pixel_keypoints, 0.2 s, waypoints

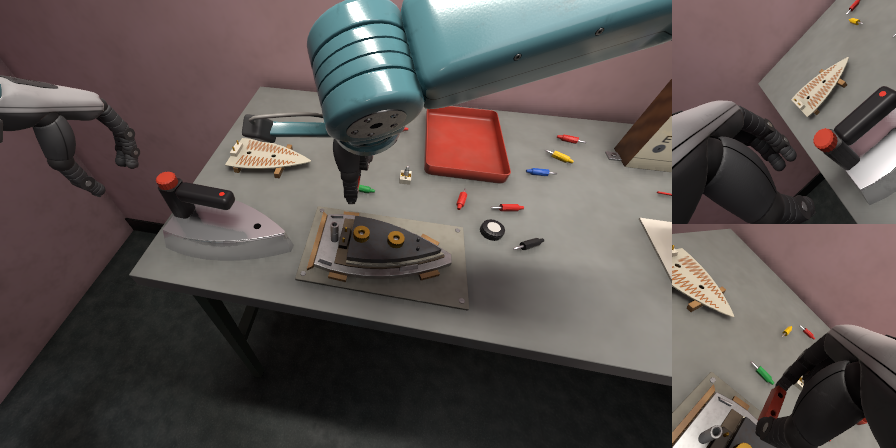R 25 -56 430, 0 63 77, 20 -76 62, 17, tips 15 24 124, 16 69 125, 6 43 67. L -286 -67 401, 0 63 77, -25 75 -61, 38, tips 15 -20 125, 24 -73 126, 7 -74 126. Base. Camera 1206, 0 -63 -77

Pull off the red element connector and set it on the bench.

R537293625529417612530402587t501517496i502484496m500500499 L209280503259443502291399502t500500500i500500500m501500500 B500500500
